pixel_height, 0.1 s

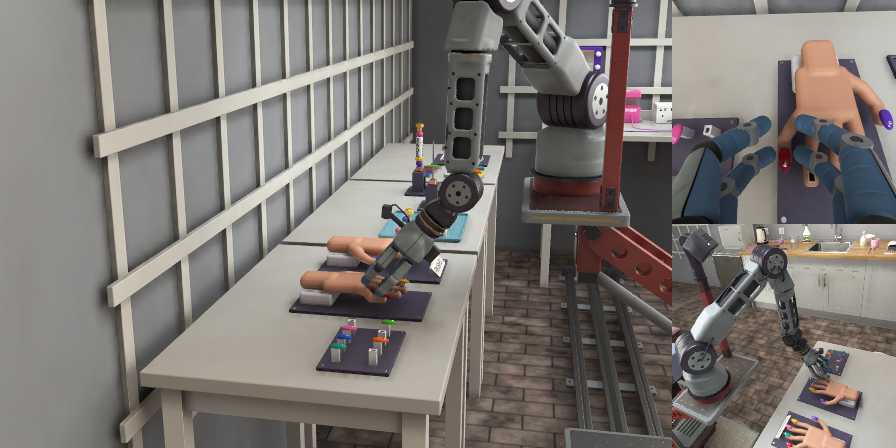R 71 529 1543, -63 76 15, 23 0 97, 23, tips 18 -20 146, 18 19 147, -18 17 147, -18 -17 146. Camera 606, 0 26 97, 100 2 0

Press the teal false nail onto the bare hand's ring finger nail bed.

R374276086500500500499t500500500i500500500m500501500r500499500
